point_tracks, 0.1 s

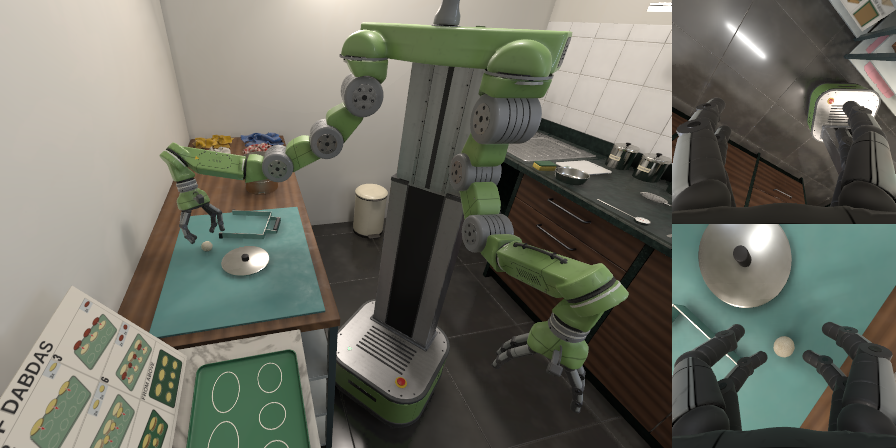R -435 30 1077, 22 92 31, -71 37 -60, 86, tips 18 -51 146, 18 51 147, -18 31 147, -18 -29 146. L 419 322 680, -3 84 54, -79 -35 50, 126, tips 18 74 147, 18 -74 147, -18 -74 147, -18 74 147. Base. Camera 708, 3 -84 -54
0: (191.2, 197.6, 1.039)
1: (218.8, 225.9, 1.109)
2: (188.3, 238.3, 1.045)
3: (0.018, -0.051, 0.146)
4: (0.018, 0.051, 0.147)
5: (-0.018, 0.031, 0.147)
6: (-0.018, -0.029, 0.146)
10: (557.9, 339.4, 0.615)
11: (498.5, 357.1, 0.716)
12: (575.4, 397.9, 0.644)
13: (0.018, 0.074, 0.147)
14: (0.018, -0.074, 0.147)
15: (-0.018, -0.074, 0.147)
16: (-0.018, 0.074, 0.147)
base: (0.000, 0.000, 0.000)

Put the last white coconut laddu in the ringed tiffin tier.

0: (192.5, 201.3, 1.047)
1: (219.9, 229.2, 1.116)
2: (189.7, 241.7, 1.052)
3: (0.019, -0.052, 0.146)
4: (0.018, 0.050, 0.147)
5: (-0.018, 0.030, 0.147)
10: (557.9, 339.3, 0.615)
11: (498.4, 357.0, 0.716)
12: (575.3, 397.8, 0.644)
